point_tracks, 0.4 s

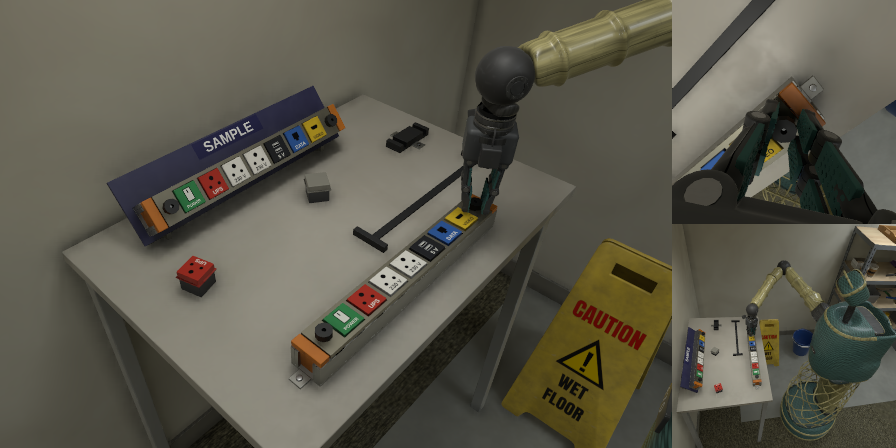R 250 -48 979, -2 76 65, 99 12 -12, 22. Base. Camera 1523, 2 -76 -65
0: (488.9, 138.1, 0.902)
1: (463.5, 194.8, 0.982)
2: (487.3, 197.5, 0.977)
base: (0.000, 0.000, 0.000)

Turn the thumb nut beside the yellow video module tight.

0: (488.3, 138.3, 0.902)
1: (468.1, 191.2, 0.991)
2: (482.1, 201.8, 0.967)
